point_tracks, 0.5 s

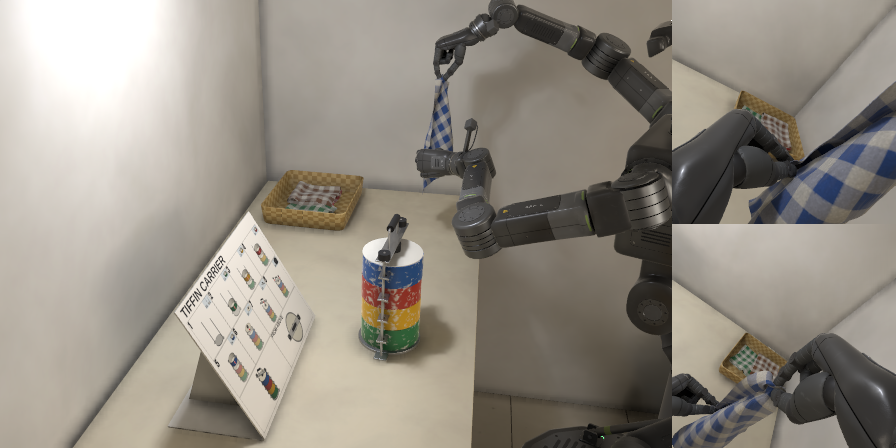R 284 -397 1928, -21 86 46, -96 -27 8, 0, tips 16 39 123, 20 53 124, 6 45 63, -11 43 56, -22 42 51. L 248 -191 1992, -4 -16 99, 100 -1 4, 0, tips 15 -41 126, 17 -53 126, 6 -45 62, -10 -42 56, -22 -42 51. Base. Camera 954, 0 -90 -44
0: (453.9, 30.3, 1.873)
1: (445.0, 75.6, 1.927)
2: (437.7, 73.7, 1.929)
3: (0.016, 0.039, 0.123)
4: (0.020, 0.053, 0.124)
5: (0.006, 0.045, 0.063)
6: (-0.011, 0.043, 0.056)
7: (-0.022, 0.042, 0.051)
10: (432.1, 156.8, 1.873)
11: (428.4, 153.7, 1.992)
12: (421.2, 153.8, 1.991)
13: (0.015, -0.041, 0.126)
14: (0.017, -0.053, 0.126)
15: (0.006, -0.045, 0.062)
16: (-0.010, -0.042, 0.056)
17: (-0.022, -0.042, 0.051)
base: (0.000, 0.000, 0.000)

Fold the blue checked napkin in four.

0: (453.4, 37.2, 1.891)
1: (445.2, 82.0, 1.945)
2: (438.1, 80.0, 1.949)
3: (0.017, 0.056, 0.116)
4: (0.019, 0.037, 0.117)
7: (-0.022, 0.042, 0.052)
10: (415.7, 149.5, 1.847)
11: (420.6, 155.2, 1.965)
12: (413.2, 154.5, 1.968)
13: (0.017, -0.068, 0.115)
14: (0.021, -0.027, 0.114)
15: (0.006, -0.045, 0.063)
16: (-0.010, -0.043, 0.056)
17: (-0.022, -0.041, 0.051)
